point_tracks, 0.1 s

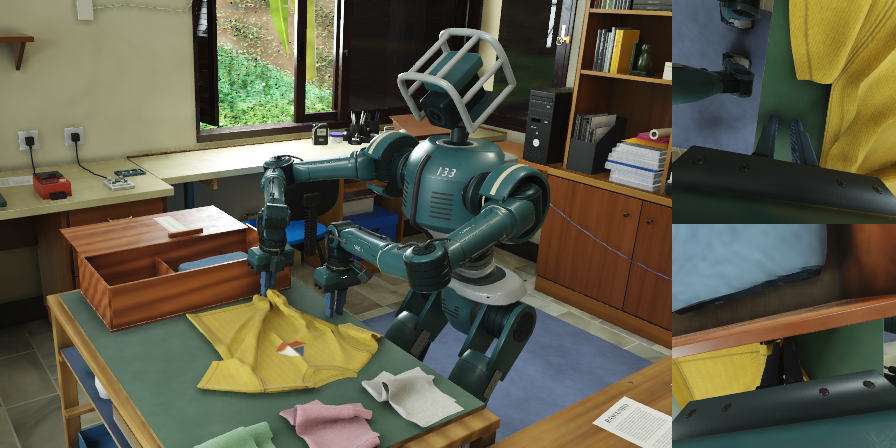R -177 169 1717, -15 90 42, 81 -13 57, 4. L -4 216 1664, -9 92 39, -82 16 -55, 19. Base. Camera 764, 3 -95 -32
0: (270.9, 247.9, 1.667)
1: (261.9, 290.0, 1.710)
2: (270.0, 288.2, 1.724)
10: (337.8, 266.9, 1.617)
11: (326.9, 311.6, 1.653)
12: (339.8, 308.0, 1.675)
base: (0.000, 0.000, 0.000)

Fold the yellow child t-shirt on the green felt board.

0: (270.5, 247.2, 1.666)
1: (262.2, 289.2, 1.710)
2: (269.0, 287.7, 1.722)
10: (337.4, 271.3, 1.620)
11: (326.4, 315.8, 1.656)
12: (339.3, 312.1, 1.678)
